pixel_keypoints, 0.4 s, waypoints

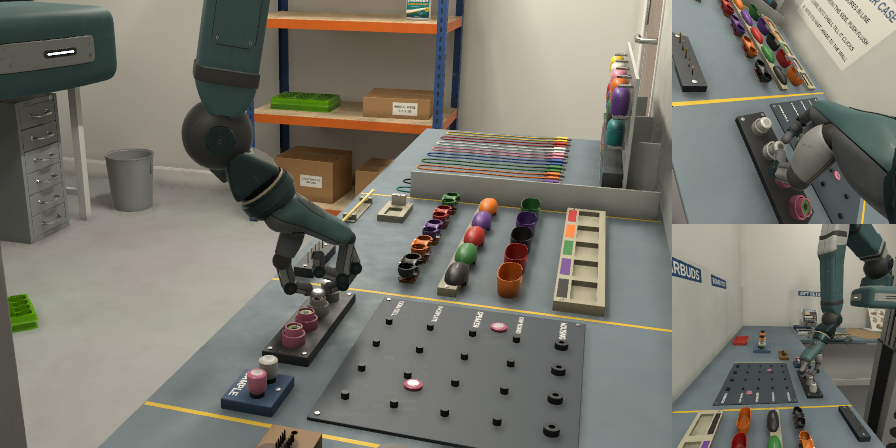R -20 88 970, 0 95 32, 98 -6 20, 6, tips 18 32 107, 18 60 109, 6 45 63. Camera 1227, 1 -95 -32

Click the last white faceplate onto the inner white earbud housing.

R483475503474618504491616502t502519489i504482488m500500501
